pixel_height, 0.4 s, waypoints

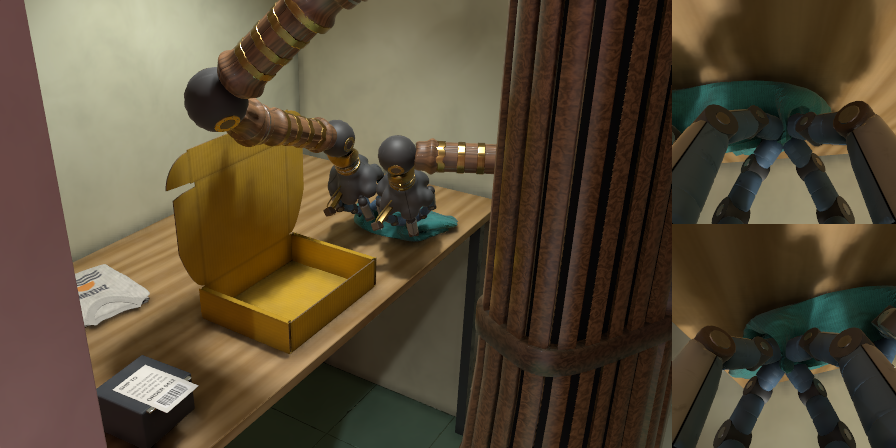R 169 772 1627, 17 80 58, -16 -55 82, 10, tips 0 -14 174, 14 -1 175, 0 15 175, -10 -1 172. L 71 771 1694, 27 82 50, -94 35 -7, 10, tips 0 15 175, 13 0 173, 1 -14 174, -12 0 173. Base. Camera 829, 0 43 90, 100 1 0

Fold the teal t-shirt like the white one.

R404223053496498506490t500516490i473500482m500474482r521502485 L362211053495499506490t500483489i476501483m499525483r524500483 B500500500
